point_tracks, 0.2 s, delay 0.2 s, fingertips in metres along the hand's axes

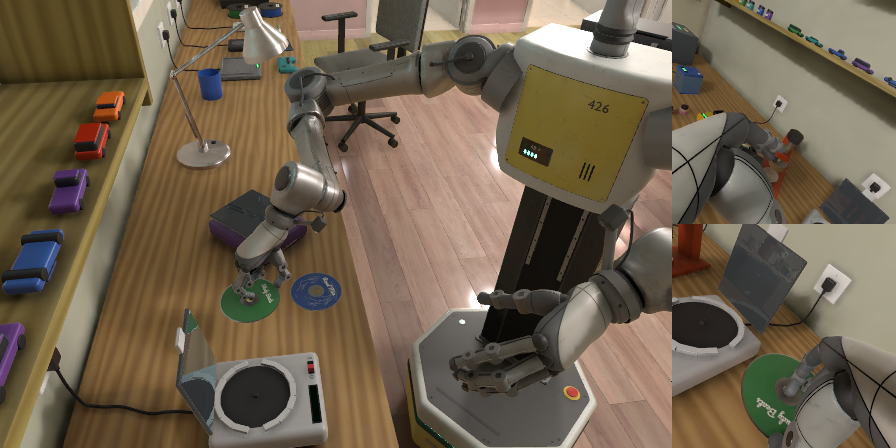R -145 138 1015, 6 84 55, -86 32 -40, 28, tips 15 20 122, 17 80 124, 7 48 68, -11 46 61. L 171 129 616, -80 13 59, 41 -60 69, 104, tips 9 10 133, 25 -112 135, 7 -113 135, -11 -113 131. Camera 1600, 1 -78 -63
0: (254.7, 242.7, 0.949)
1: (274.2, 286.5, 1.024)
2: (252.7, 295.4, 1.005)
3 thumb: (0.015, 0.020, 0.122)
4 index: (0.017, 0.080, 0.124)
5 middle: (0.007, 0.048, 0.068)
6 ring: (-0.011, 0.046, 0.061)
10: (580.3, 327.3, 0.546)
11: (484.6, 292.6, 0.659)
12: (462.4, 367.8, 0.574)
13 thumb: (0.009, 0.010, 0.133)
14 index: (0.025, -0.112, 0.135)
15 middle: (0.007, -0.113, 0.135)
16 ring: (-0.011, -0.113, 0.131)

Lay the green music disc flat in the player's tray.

0: (257.5, 277.4, 0.875)
1: (275.7, 322.5, 0.949)
2: (260.4, 330.1, 0.936)
3 thumb: (0.016, 0.032, 0.120)
4 index: (0.019, 0.068, 0.121)
6 ring: (-0.011, 0.046, 0.060)
10: (580.4, 327.4, 0.546)
11: (484.7, 292.7, 0.659)
12: (462.5, 367.8, 0.574)
